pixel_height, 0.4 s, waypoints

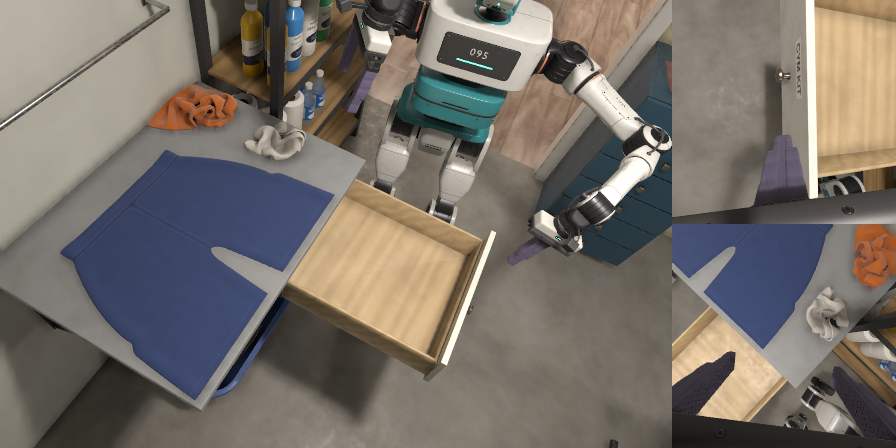R 111 691 837, -21 98 -3, -14 0 99, 128. L 604 1013 593, -33 94 -2, -89 -31 32, 0. Base. Camera 1201, 10 83 55, 99 -12 0

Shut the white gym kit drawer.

R347085510 L503269151500500501500
